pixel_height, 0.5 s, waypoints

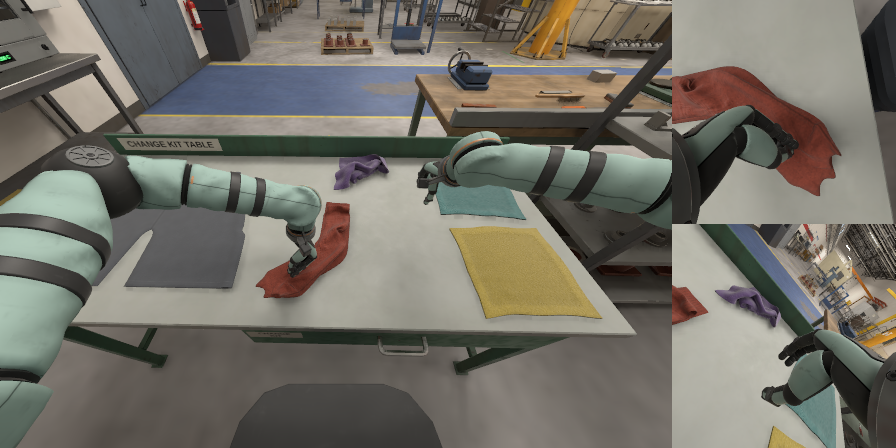R 225 383 436, 0 100 9, 0 -9 100, 44, tips 12 11 104, 18 68 105, 3 68 105. L -112 508 278, -60 69 -40, -57 -72 -38, 0, tips 11 -38 102, 20 -41 105, 2 -42 106. Base. Head 0 42. Camera 749, 0 76 65, 100 0 0

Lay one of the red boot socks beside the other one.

R423191366500500500501t500500500i500500500m500499500 L283271255516502476517t500515502i499484501m500486501 B500500500 E499500
